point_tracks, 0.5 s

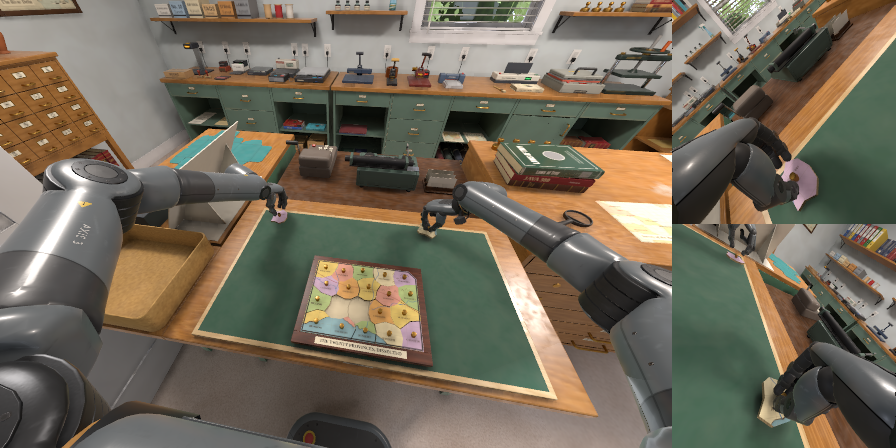R 326 11 793, 0 70 71, -59 -57 57, 1, tips 16 37 123, 24 53 125, 6 57 124, -13 40 59. L -218 -57 853, 0 71 71, -41 65 -65, 28, tips 17 -25 123, 26 -69 124, 6 -69 125, -13 -40 67. Base. Camera 1441, 0 -71 -71
0: (439.1, 199.4, 0.707)
1: (430.3, 227.8, 0.787)
2: (425.4, 224.3, 0.799)
3: (0.016, 0.037, 0.123)
4: (0.024, 0.053, 0.125)
5: (0.006, 0.057, 0.124)
6: (-0.013, 0.040, 0.059)
10: (271.0, 181.2, 0.768)
11: (273.6, 211.7, 0.838)
12: (280.8, 204.1, 0.868)
13: (0.017, -0.025, 0.123)
14: (0.026, -0.069, 0.124)
15: (0.006, -0.069, 0.125)
16: (-0.013, -0.040, 0.067)
base: (0.000, 0.000, 0.000)

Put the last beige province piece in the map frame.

0: (433.2, 196.1, 0.649)
1: (423.3, 227.4, 0.728)
2: (419.2, 223.3, 0.740)
3: (0.018, 0.047, 0.120)
4: (0.024, 0.048, 0.123)
5: (0.006, 0.051, 0.122)
6: (-0.013, 0.041, 0.057)
10: (271.0, 181.4, 0.768)
11: (273.6, 211.9, 0.837)
12: (280.8, 204.3, 0.868)
14: (0.025, -0.069, 0.124)
